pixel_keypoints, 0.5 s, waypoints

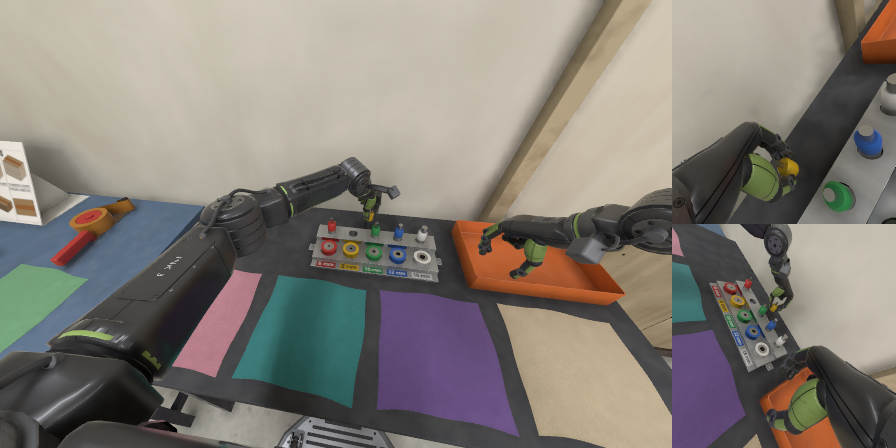R 344 75 468, 1 72 69, -41 -63 66, 52, tips 15 13 125, 24 80 126, 6 81 126, -10 40 66, -21 39 59. L 111 -32 737, 0 73 68, -54 57 -62, 17, tips 14 -29 124, 24 -61 126, 6 -61 125, -10 -40 59, -21 -40 53. Base. Head 9 43. Camera 1396, 0 -72 -69

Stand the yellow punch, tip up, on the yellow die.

R697489500t500499500i500500500m500500500r500500500l499500500 L539412437533467450536462439t503477493i497514495m500509496r499498498l500499498 B500500500
